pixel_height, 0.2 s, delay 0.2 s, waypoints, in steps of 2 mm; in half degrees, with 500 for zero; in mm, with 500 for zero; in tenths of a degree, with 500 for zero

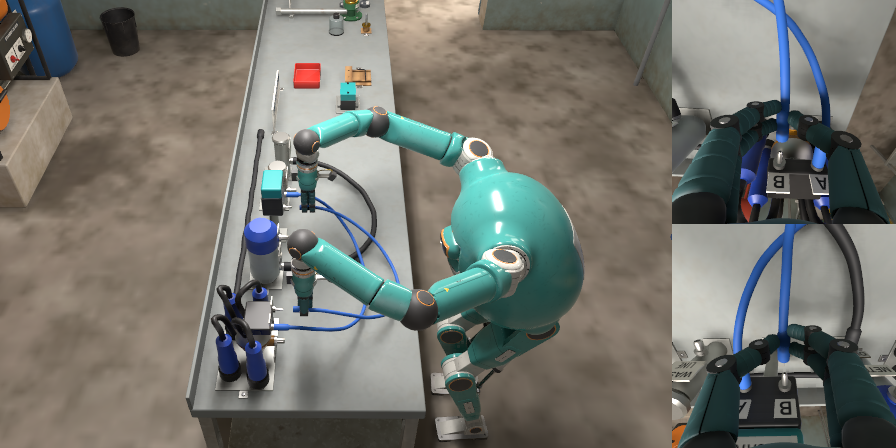R -85 1297 1389, -1 100 -1, 3 -1 -100, 7, tips 0 -13 144, 12 11 146, -12 11 147. L -82 1290 998, -2 100 0, 1 0 -100, 7, tips 0 12 144, 12 -11 146, -12 -13 146. Base. Camera 2357, 0 70 71, 100 0 0

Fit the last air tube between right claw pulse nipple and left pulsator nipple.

R300204531500500500493t500533478i500472484m500470483 L295306534500500500493t500468479i500527485m500527486 B500500500
